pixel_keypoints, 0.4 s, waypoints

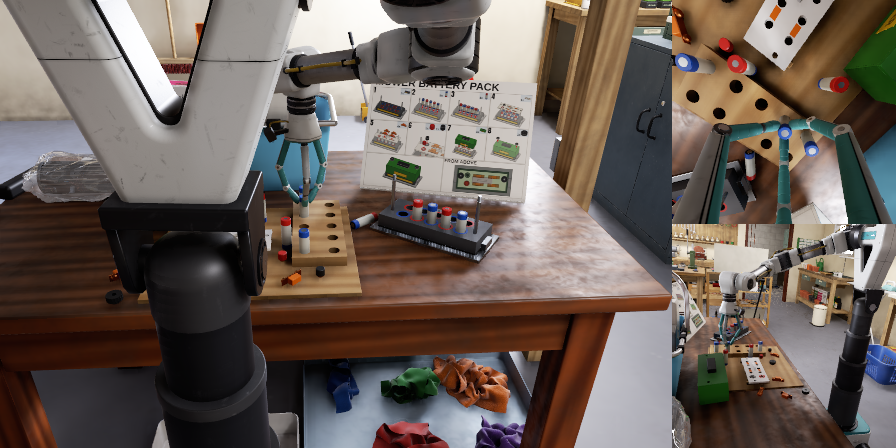R -72 -54 1205, 0 88 47, -18 -47 87, 15, tips 0 -13 198, 13 7 199, -12 7 199. Base. Camera 596, 0 -88 -47

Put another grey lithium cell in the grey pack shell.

R466384498467463503466457493t500517494i476486489m525485488
